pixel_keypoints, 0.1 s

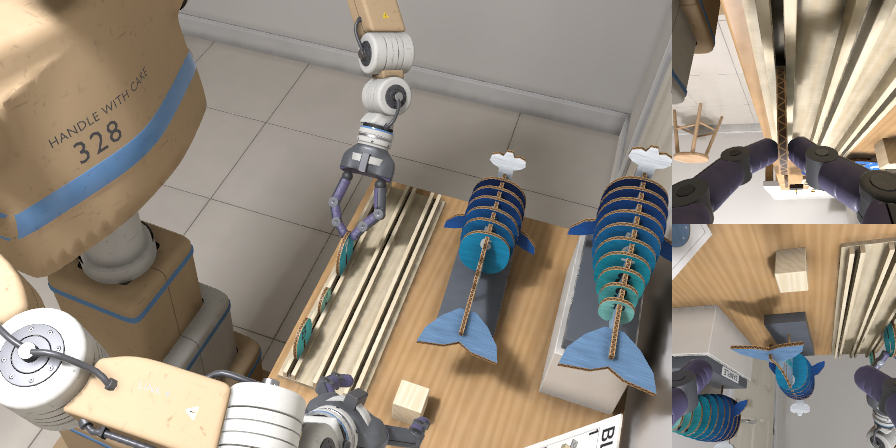R 56 217 895, 40 1 92, -84 -40 37, 89, tips 0 -53 146, 0 53 146. L 25 11 1262, -26 96 6, 93 26 -25, 4, tips 0 10 146, 0 -10 147. Base. Camera 1007, 0 -69 -73

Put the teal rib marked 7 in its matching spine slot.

R506801500582797501509733499t500500500i500500500 L532407500519510501508505500t500497499i500504498 B500500500
